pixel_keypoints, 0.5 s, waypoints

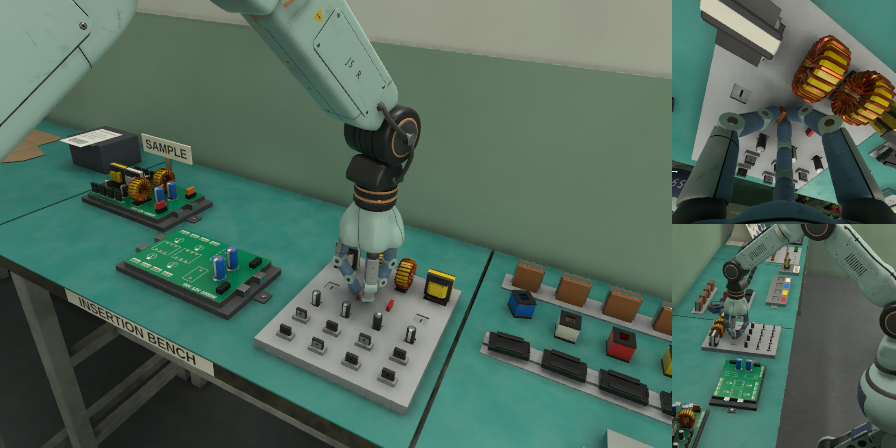R 44 101 686, -6 87 48, 88 27 -39, 9, tips 0 -14 147, 10 7 148, -10 6 147. Base. Camera 432, 6 -87 -48

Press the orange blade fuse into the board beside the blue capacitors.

R534496501520595498532601503t500509495i487491492m510493493 B500500500
